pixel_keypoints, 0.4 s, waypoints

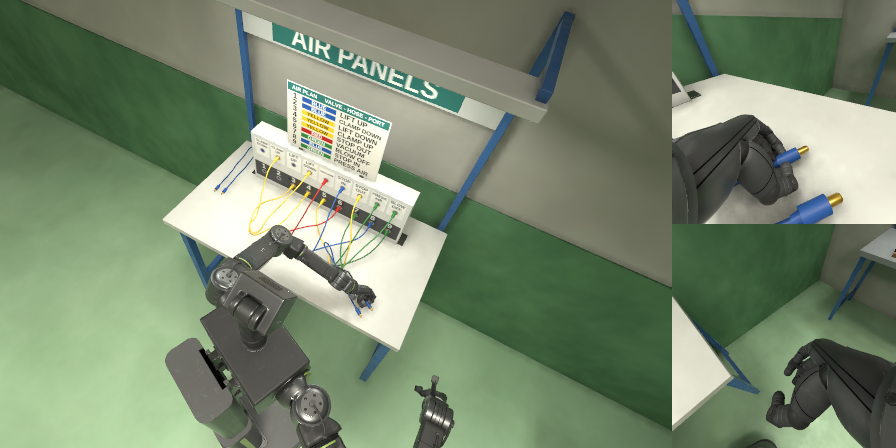R 269 508 1105, -40 0 91, 86 35 38, 14, tips 14 21 91, 14 58 91, 6 37 63, -8 34 56, -17 33 50. L 135 344 1513, 19 89 42, -86 36 -37, 3, tips 14 -28 89, 15 -49 91, 6 -37 59, -8 -34 53, -18 -33 48. Base. Camera 2212, 10 -58 -81

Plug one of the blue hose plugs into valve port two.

R613771500580741498591745502t500499500i500501500m500500500r500500500l500500499 L527579481532616483533614480t503479488i505519486m500500496r500500498l500499498 B500500500
